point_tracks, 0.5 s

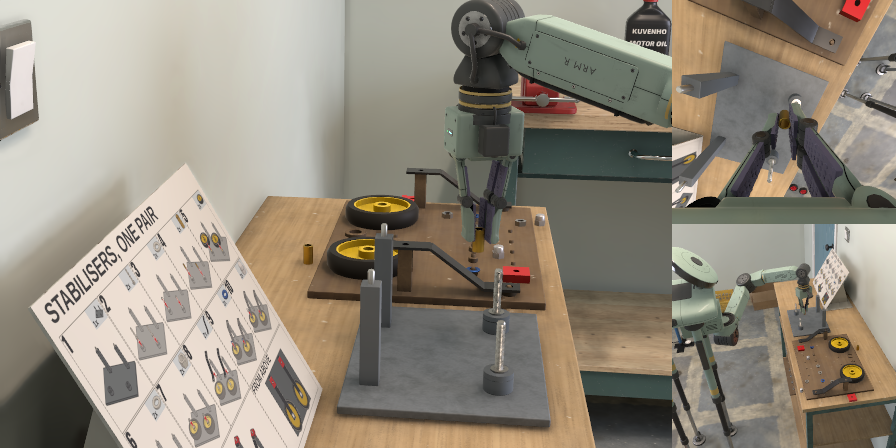R 177 2 1324, -1 95 30, 98 -6 21, 13. Base. Camera 551, 0 -95 -30
0: (482.4, 130.2, 1.287)
1: (465.2, 225.6, 1.320)
2: (490.1, 224.1, 1.327)
base: (0.000, 0.000, 0.000)

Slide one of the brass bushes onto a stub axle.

0: (501.2, 144.7, 1.153)
1: (483.8, 250.5, 1.186)
2: (507.3, 248.9, 1.192)
